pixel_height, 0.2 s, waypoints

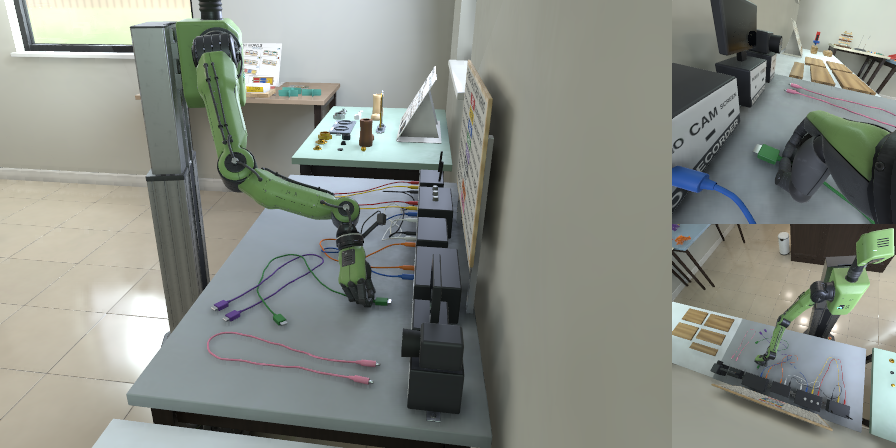R 80 666 1040, 38 92 -10, -27 1 -96, 0, tips 18 40 105, 19 55 106, 7 43 64, -10 42 57. Base. Camera 663, 0 41 91, 100 0 0

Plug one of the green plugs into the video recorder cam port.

R371301002499500500500t502515490i503484490m500501499r500501499 B500500500
